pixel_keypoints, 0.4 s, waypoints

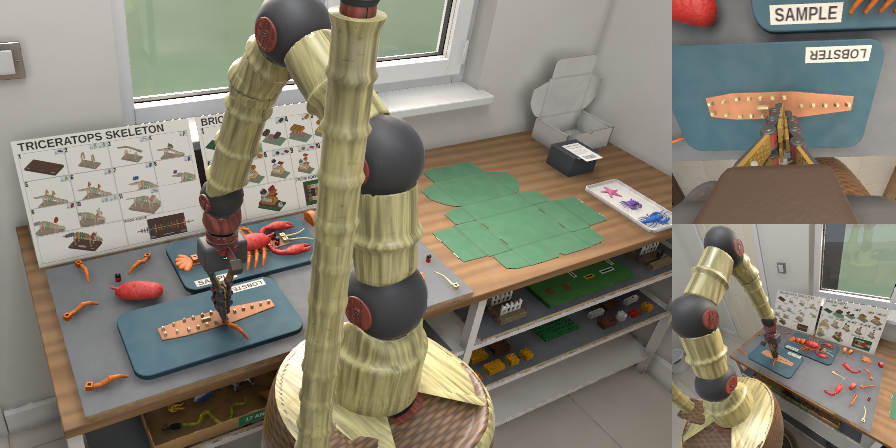R -243 177 1371, -9 83 56, 87 -21 45, 0. Base. Camera 1000, 9 -82 -56

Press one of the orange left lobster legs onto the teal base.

R387564505384631505392627505 B500500500
